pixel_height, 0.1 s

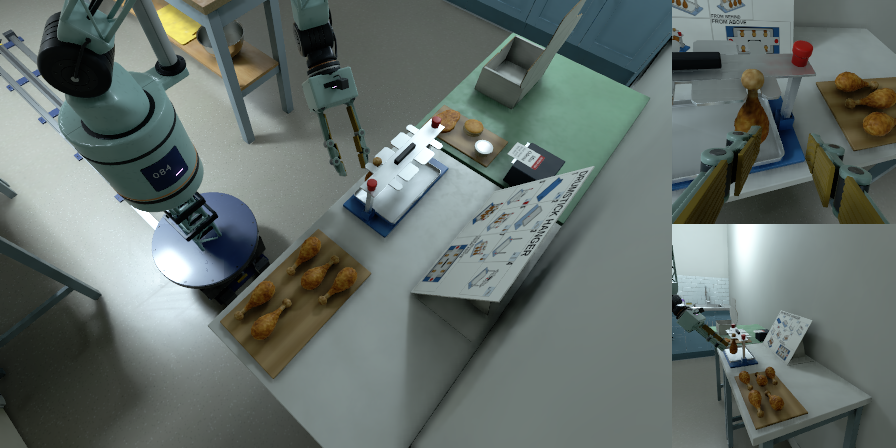R 40 837 633, 30 65 -70, -90 -6 -44, 56. Base. Camera 956, 0 88 47, 100 1 0

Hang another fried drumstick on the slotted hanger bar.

R338168126502515512503 B500500500
